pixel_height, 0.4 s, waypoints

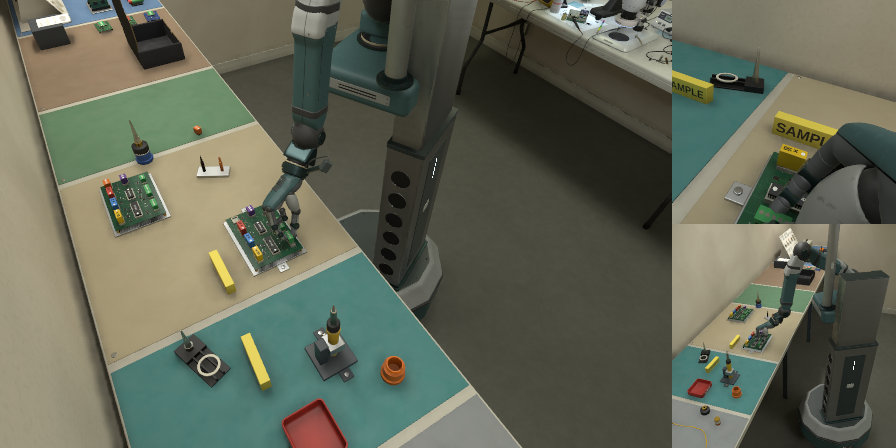R -104 800 677, 23 87 -43, -88 0 -47, 0, tips 16 36 124, 16 58 125, 6 45 63. Base. Camera 849, 1 75 66, 100 -1 0

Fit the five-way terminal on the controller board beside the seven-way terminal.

R288235042501498501501t502521492i503482492m500499501 B500500500
